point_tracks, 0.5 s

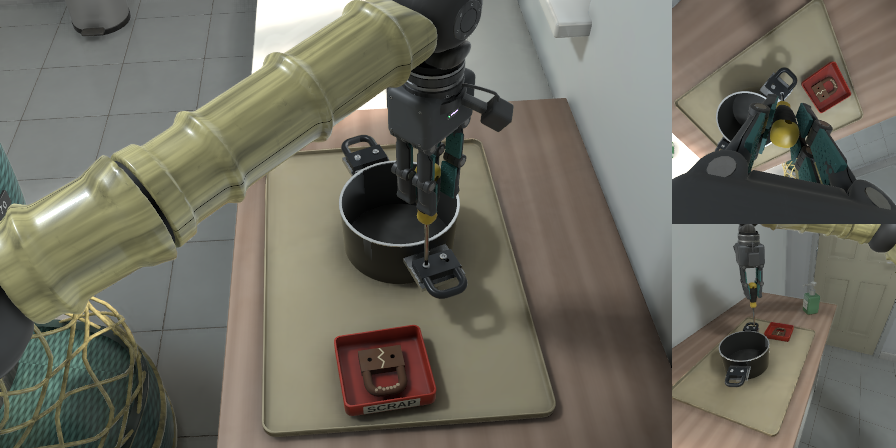R 106 -45 857, 7 68 73, -70 55 -46, 27. Camera 836, -5 -68 -73
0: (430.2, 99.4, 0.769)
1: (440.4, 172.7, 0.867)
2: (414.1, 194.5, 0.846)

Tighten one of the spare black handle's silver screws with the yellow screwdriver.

0: (427.7, 99.2, 0.774)
1: (440.3, 185.1, 0.857)
2: (407.9, 180.9, 0.865)
